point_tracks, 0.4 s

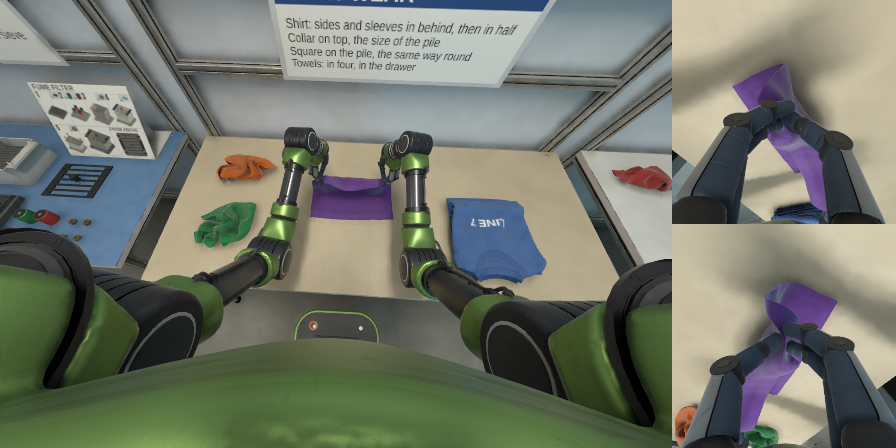R 192 -179 869, -1 46 89, 45 79 -40, 1, tips 0 -10 145, 12 7 146, -12 8 146. L -63 -191 876, 0 46 89, 55 -74 39, 0, tips 0 5 144, 12 3 143, -12 -6 146. Base. Head 3 63. Camera 1645, 0 -45 -89
0: (391.5, 154.4, 0.762)
1: (383.0, 175.0, 0.873)
2: (385.9, 178.8, 0.865)
3: (0.000, -0.010, 0.145)
4: (0.012, 0.007, 0.146)
5: (-0.012, 0.008, 0.146)
10: (316.6, 151.2, 0.769)
11: (320.3, 172.4, 0.879)
12: (317.3, 175.8, 0.872)
13: (0.000, 0.005, 0.144)
14: (0.012, 0.003, 0.143)
15: (-0.012, -0.006, 0.146)
base: (0.000, 0.000, 0.000)
head: (0.051, 1.099)

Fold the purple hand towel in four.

0: (389.0, 154.4, 0.806)
1: (381.2, 173.9, 0.917)
2: (383.8, 177.4, 0.909)
3: (0.000, 0.023, 0.123)
4: (0.012, -0.019, 0.131)
5: (-0.012, -0.017, 0.132)
10: (317.8, 151.3, 0.814)
11: (321.2, 171.4, 0.924)
12: (318.5, 174.6, 0.916)
13: (0.000, -0.026, 0.122)
14: (0.012, 0.022, 0.131)
15: (-0.012, 0.020, 0.131)
